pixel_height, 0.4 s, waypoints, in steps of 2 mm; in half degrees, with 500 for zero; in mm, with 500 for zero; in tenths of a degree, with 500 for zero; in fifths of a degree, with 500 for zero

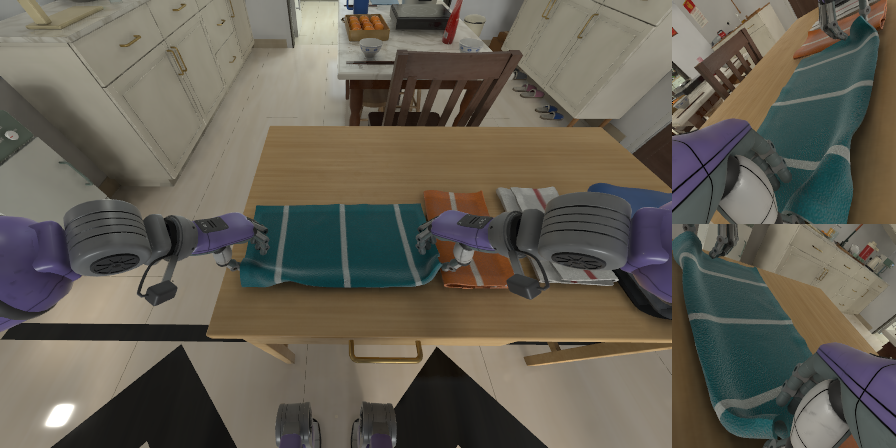R 196 412 215, 0 100 0, -63 0 77, 35, tips 15 22 124, 21 72 125, 4 72 125, -13 73 121. L -171 419 218, 5 100 5, -70 7 -71, 35, tips 15 -22 125, 21 -72 125, 4 -72 125, -12 -72 122. Base. Head 0 54. Camera 1213, 0 81 58, 100 0 0

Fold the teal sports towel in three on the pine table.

R440257403500497500506t500496500i500504500m500504500r500504500 L244256400499509502505t500503500i500497500m500497500r500497500
